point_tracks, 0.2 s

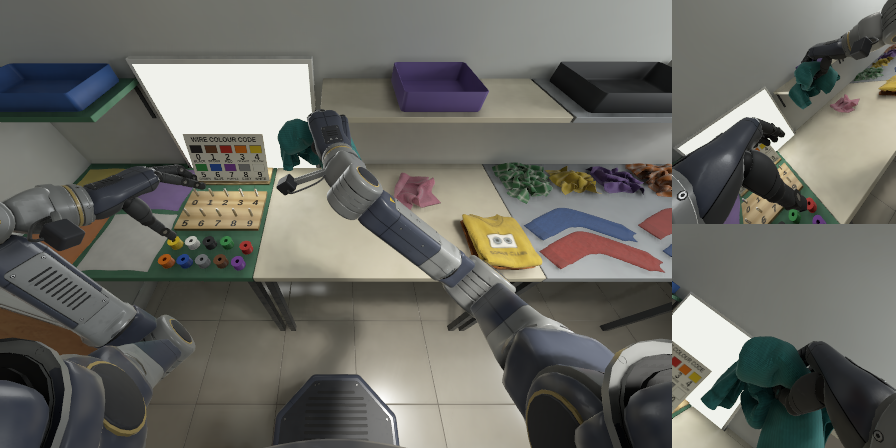R -46 -195 556, -20 -19 96, -16 -96 -22, 9, tips 18 41 122, 20 65 126, 4 65 125, -13 59 122, -28 60 109. L -293 -30 469, 30 34 89, -35 91 -23, 93, tips 15 7 124, 21 -101 126, 4 -101 125, -12 -101 122, -28 -101 104. Base. Head 0 52. Camera 1514, 0 -61 -79
0: (322.9, 127.3, 0.440)
1: (316.0, 143.6, 0.559)
2: (313.7, 130.4, 0.552)
3: (0.018, 0.041, 0.122)
4: (0.020, 0.065, 0.126)
5: (0.004, 0.065, 0.125)
6: (-0.013, 0.059, 0.122)
7: (-0.028, 0.060, 0.109)
10: (113.2, 175.6, 0.362)
11: (167.6, 234.8, 0.456)
12: (196.6, 181.9, 0.482)
13: (0.015, 0.007, 0.124)
14: (0.021, -0.101, 0.126)
15: (0.004, -0.101, 0.125)
16: (-0.012, -0.101, 0.122)
17: (-0.028, -0.101, 0.104)
base: (0.000, 0.000, 0.000)
head: (0.002, 0.909)

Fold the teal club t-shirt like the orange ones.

0: (322.9, 124.2, 0.435)
1: (315.5, 139.1, 0.553)
2: (313.9, 129.8, 0.548)
3: (0.020, 0.070, 0.106)
4: (0.020, 0.042, 0.117)
5: (0.005, 0.053, 0.121)
6: (-0.013, 0.057, 0.121)
10: (110.2, 172.2, 0.357)
11: (165.8, 232.7, 0.451)
12: (195.2, 179.5, 0.477)
15: (0.004, -0.102, 0.125)
